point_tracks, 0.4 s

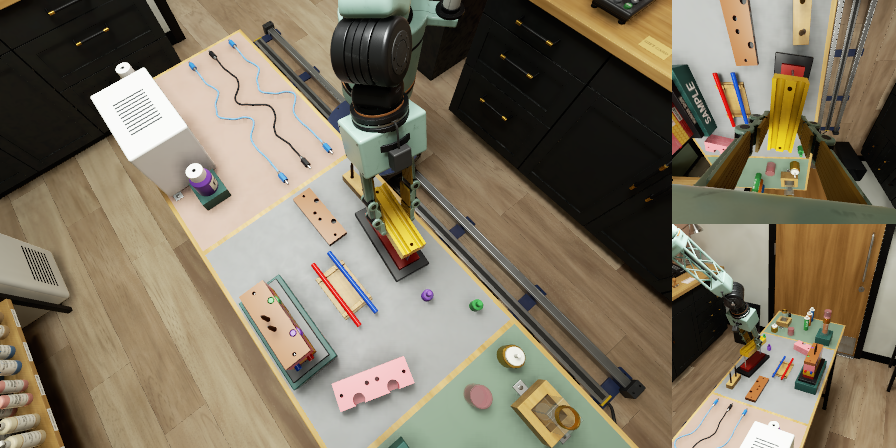R 120 -17 716, 21 64 74, 88 -45 13, 53. Base. Camera 815, -6 -37 -93
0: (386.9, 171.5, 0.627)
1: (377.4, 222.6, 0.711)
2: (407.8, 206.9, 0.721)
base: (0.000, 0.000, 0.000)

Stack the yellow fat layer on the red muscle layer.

0: (388.6, 173.8, 0.638)
1: (381.5, 222.6, 0.724)
2: (407.4, 209.0, 0.732)
